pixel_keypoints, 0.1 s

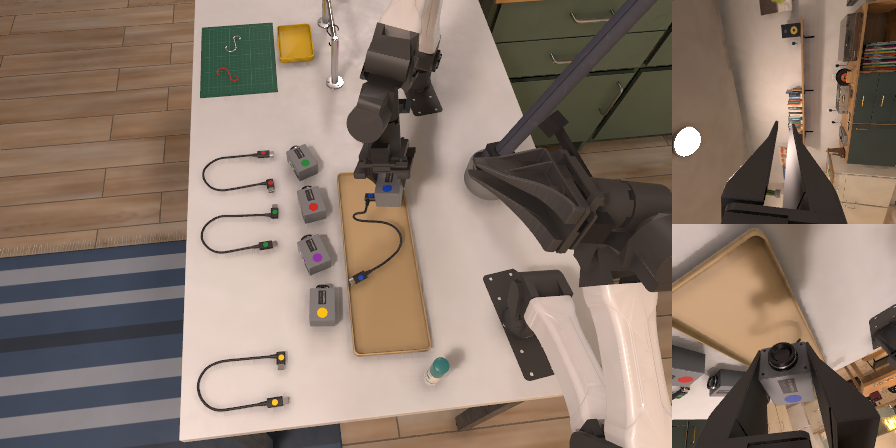R 104 -81 931, 12 83 55, 97 3 -26, 45. L 163 -62 553, -98 -8 -16, -17 71 68, 14. Camera 859, 1 -49 -87

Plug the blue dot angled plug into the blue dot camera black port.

R548350512533433517561436526 L740431499638434499649399499
